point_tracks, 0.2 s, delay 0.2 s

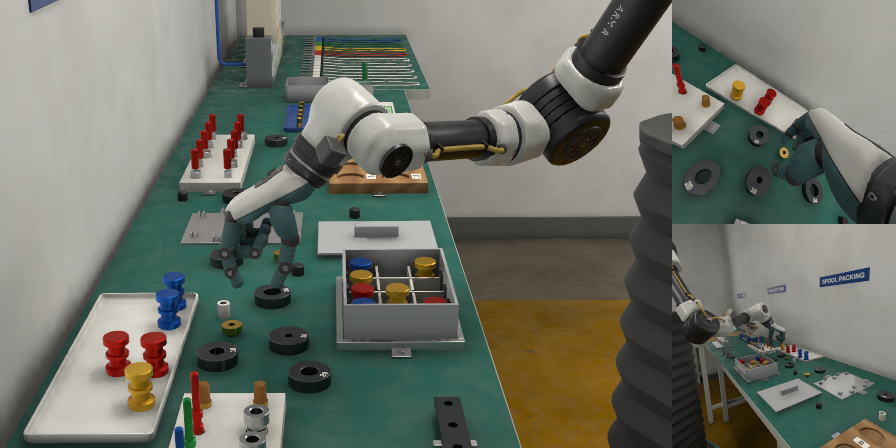R -94 64 1138, -2 97 24, -100 -2 0, 19, tips 15 23 124, 15 71 126, 7 43 74, -10 41 66, -21 39 59. Base. Camera 551, 0 -94 -35
0: (256.7, 178.2, 1.109)
1: (272.6, 276.6, 1.138)
2: (240.5, 275.9, 1.138)
3: (0.015, 0.023, 0.124)
4: (0.015, 0.071, 0.126)
5: (0.007, 0.043, 0.074)
6: (-0.010, 0.041, 0.066)
7: (-0.021, 0.039, 0.059)
base: (0.000, 0.000, 0.000)

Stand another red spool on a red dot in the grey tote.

0: (200.4, 187.2, 1.072)
1: (218.8, 282.6, 1.119)
2: (186.4, 285.6, 1.109)
3: (0.014, 0.023, 0.124)
4: (0.015, 0.070, 0.126)
5: (0.007, 0.043, 0.073)
6: (-0.010, 0.041, 0.065)
